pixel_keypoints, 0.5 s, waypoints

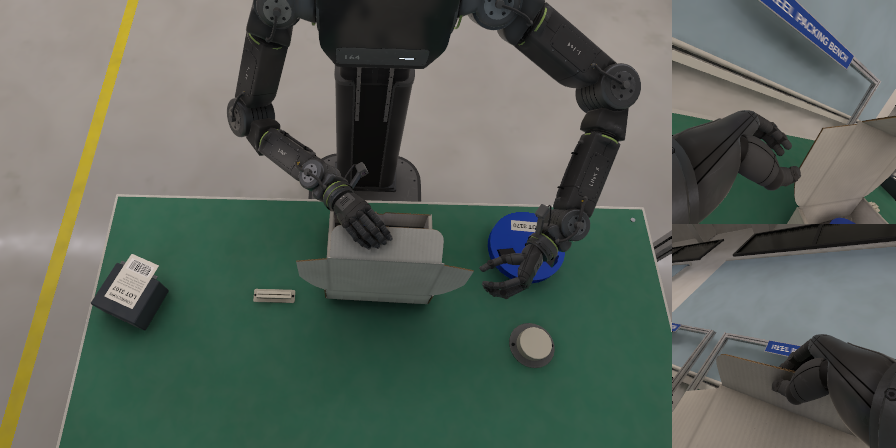R 95 25 966, 67 74 0, 1 0 -100, 0, tips 14 35 103, 17 45 105, 4 43 104, -10 41 101, -24 41 92. L 312 108 1041, -93 19 30, 1 -82 57, 24, tips 13 -21 104, 18 -58 105, 3 -58 105, -10 -58 102, -23 -60 92. Base. Camera 1194, -1 -41 -91

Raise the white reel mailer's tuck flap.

R505456549547520522548516523t500499500i499501500m500501500r500501500l500501500 L710562500t500500500i500501499m500499500r500500500l500500500 B500500500
